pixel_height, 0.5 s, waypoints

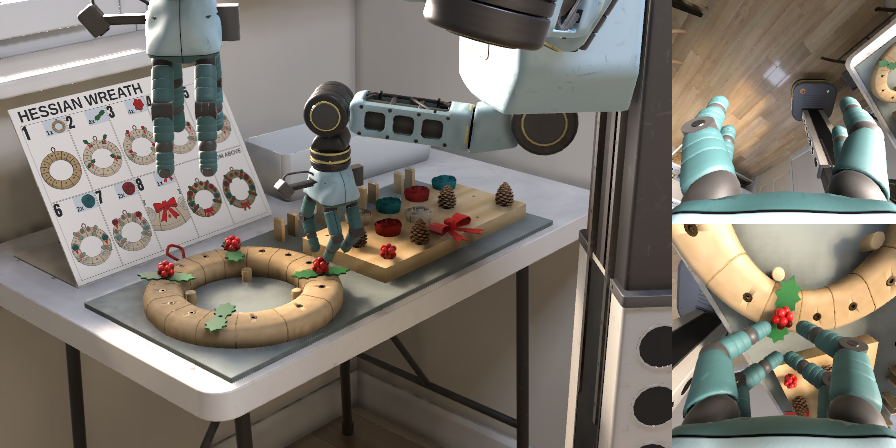R -14 670 1569, 0 100 5, -51 -4 86, 25, tips 19 -21 129, 19 20 130, -19 7 127, -19 -9 127. L -137 311 985, 0 100 0, -5 0 100, 112, tips 19 66 131, 19 -66 131, -19 -66 131, -19 66 131. Base. Camera 754, 0 37 93, 100 1 0

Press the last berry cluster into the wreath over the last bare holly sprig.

R397215103494500501509t500496502i500504501m500518504r500485504 L191138442 B500500500
